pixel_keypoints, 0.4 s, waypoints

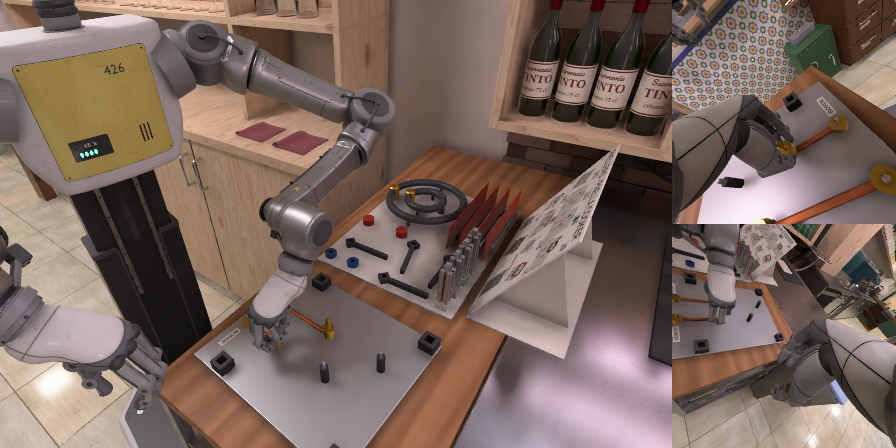R -268 203 525, 4 82 57, 100 -5 0, 38, tips 14 24 134, 25 78 135, 6 78 135, -11 78 131. L -118 218 806, 6 81 58, 63 -48 61, 17, tips 16 -33 134, 26 -65 135, 6 -66 135, -11 -45 62. Base. Camera 676, -5 -82 -58

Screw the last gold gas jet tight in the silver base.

R254639500266739500314734500t500499500i500500500m500500500r500500500 L430600498445664485433665512t500489497i499504499m500504498r500499499 B500500500
